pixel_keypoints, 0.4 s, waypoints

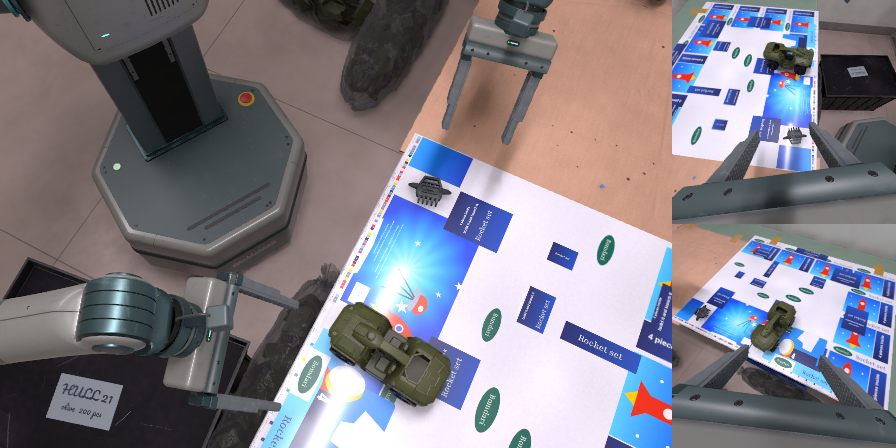R -79 178 795, 57 33 75, -15 94 -29, 128. L 233 -159 952, -20 79 58, -97 -24 0, 91. Camera 1037, 0 -37 -93

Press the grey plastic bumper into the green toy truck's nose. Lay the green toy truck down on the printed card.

R501599663549594646501708651 L611351606570415624623433616
